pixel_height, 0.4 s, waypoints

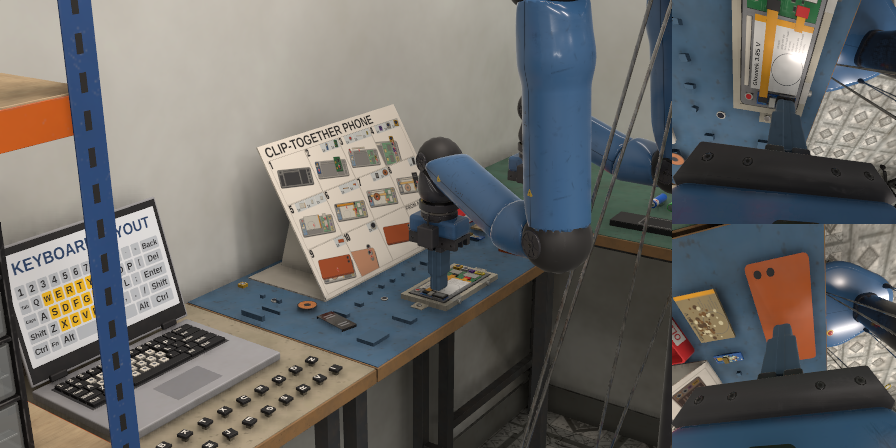R 382 646 1860, 0 100 0, 78 0 -63, 0. L 162 664 1571, 0 100 0, 78 0 -62, 0. Base. Camera 706, -1 33 94, 100 3 0

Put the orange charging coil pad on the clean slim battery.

R532215060 L348278057499500500540 B500500500
